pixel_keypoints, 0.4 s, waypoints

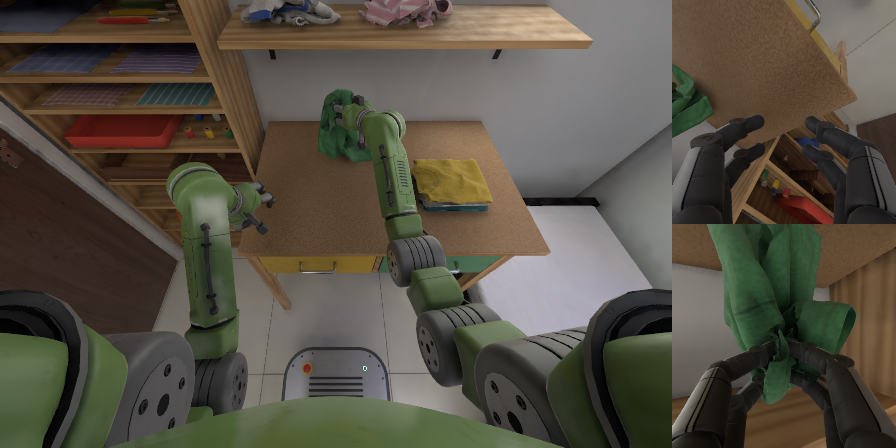R 24 -361 757, -36 -57 74, -92 32 -21, 0, tips 18 -11 144, 18 5 142, -18 9 144, -18 -8 144. L -209 -41 632, 1 3 100, -71 71 -2, 44, tips 19 30 146, 18 -30 147, -18 -30 147, -18 30 147. Base. Head 0 57. Camera 1500, 0 -54 -84

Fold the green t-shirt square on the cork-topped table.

R525339490508325489505326492t500521489i500475485m500472483r500529483 L396465494410491495427460494t500501500i500500500m500499500r500500500 B500500500
